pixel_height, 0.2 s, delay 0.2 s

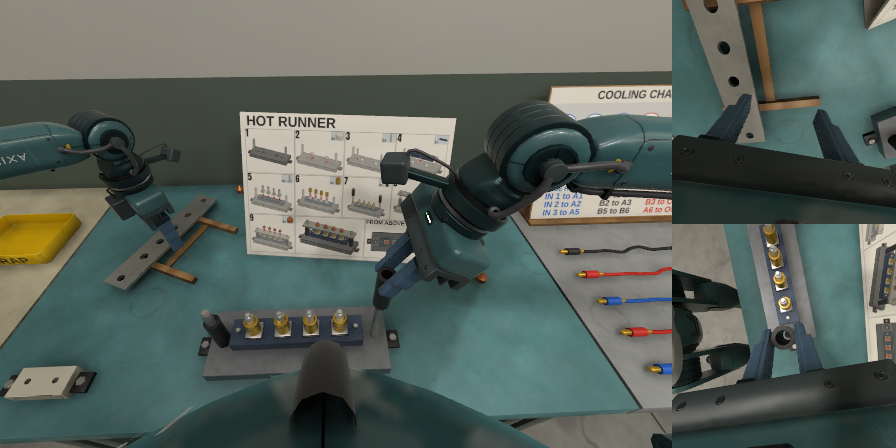R 67 307 207, -47 88 -2, -4 0 100, 25. L -338 410 378, 0 100 0, 78 0 -63, 74. Base. Camera 507, 0 71 70, 100 0 0

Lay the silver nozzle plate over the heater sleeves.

R387276200500500500476 L160223066501469500500 B500500500
